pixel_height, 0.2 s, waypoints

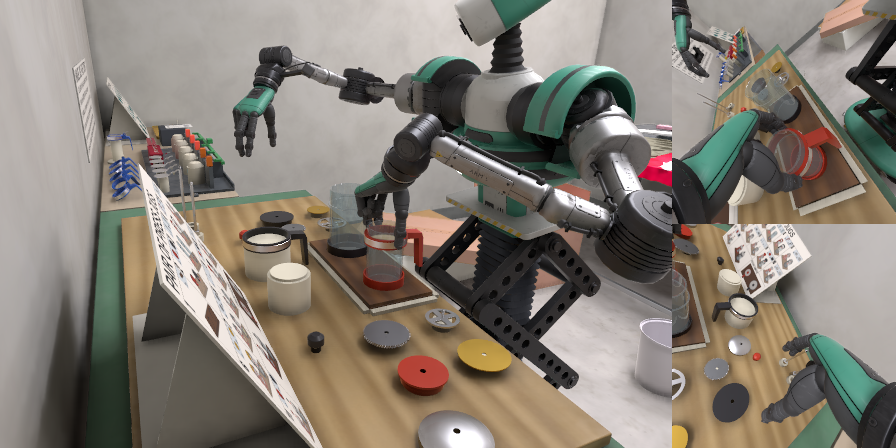R -177 243 1133, 0 100 0, -45 0 -89, 96, tips 15 -9 124, 24 103 125, 6 103 125, -10 41 66, -21 39 60. L 96 334 823, 1 100 -1, 43 -1 -90, 70, tips 14 -4 124, 24 -89 125, 6 -89 125, -10 -42 56, -22 -42 51. Base. Camera 466, 0 36 93, 100 -1 0

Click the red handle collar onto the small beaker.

R258145223500500500500t500499500i500501500m500500500r500500500l500500500 L386232134500500499485t503453490i498522499m500521497r500501500l501501501 B500500500
